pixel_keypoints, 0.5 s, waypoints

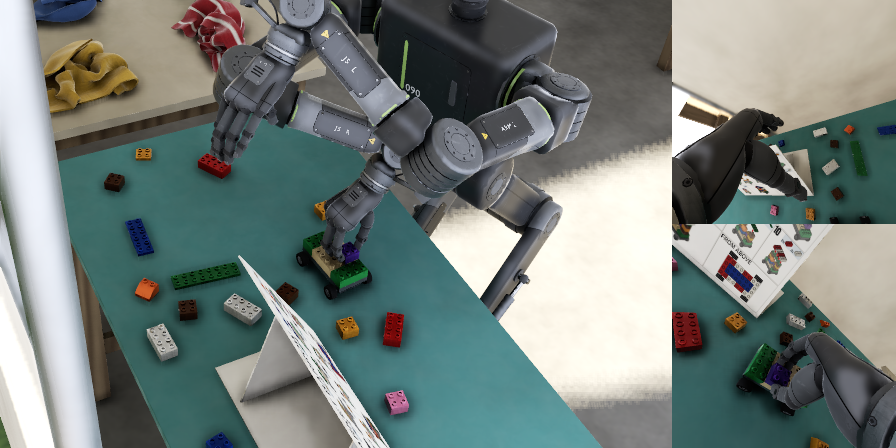R 21 47 1794, -8 72 69, -82 34 -46, 26, tips 15 25 124, 23 66 125, 6 66 125, -10 43 56, -22 42 50. L -142 -141 1499, -8 72 69, 68 -47 56, 96, tips 15 12 123, 21 -106 124, 4 -106 125, -13 -107 122, -28 -104 102. Base. Camera 1341, 8 -72 -69

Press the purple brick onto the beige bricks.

R516471504516537502503545506t503531489i499486496m499485494r500500500l501500500 L410270500 B500500500
